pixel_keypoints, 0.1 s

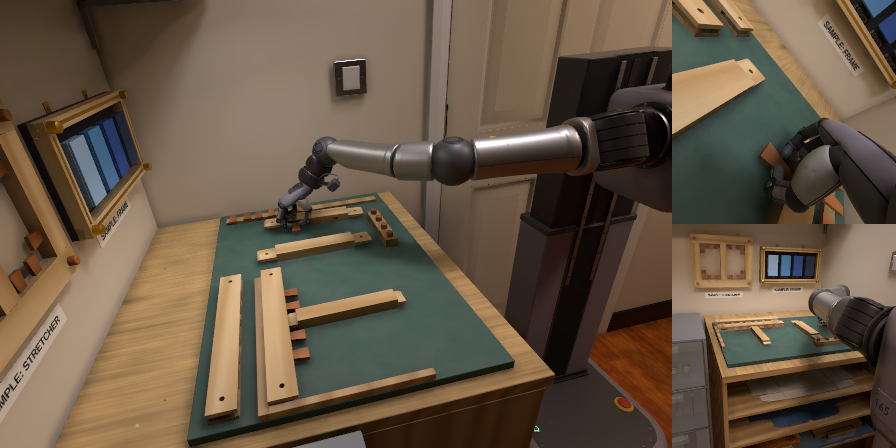R -100 9 914, 8 89 44, -98 15 -12, 5, tips 14 26 90, 15 50 91, 5 37 56, -8 35 50. Base. Camera 449, -8 -88 -46

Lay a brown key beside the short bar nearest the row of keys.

R452435501463503501456504502t500502499i500498499m500500500r500500500 B500500500
